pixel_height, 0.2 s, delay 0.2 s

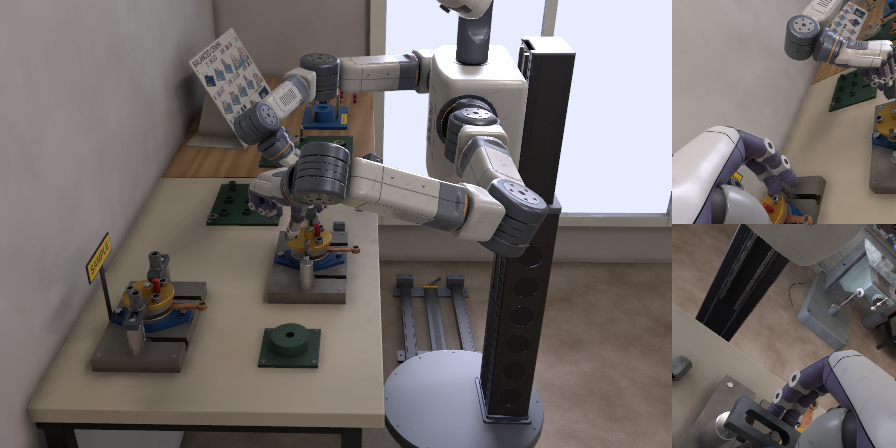R -60 715 1387, 2 100 0, 100 -2 -4, 21, tips 16 26 125, 24 62 126, 7 62 125, -11 43 56, -22 42 51. L -95 562 1028, -17 95 26, 50 31 -81, 38, tips 15 -20 124, 24 -73 125, 6 -73 125, -10 -40 66, -22 -39 59. Camera 842, -1 48 88, 100 1 0

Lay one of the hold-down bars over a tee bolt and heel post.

R311206120500500500485t502519495i498490497m499492496r500499500l501500500 L281221280500500500499t500501500m500500500r500499499l500500500
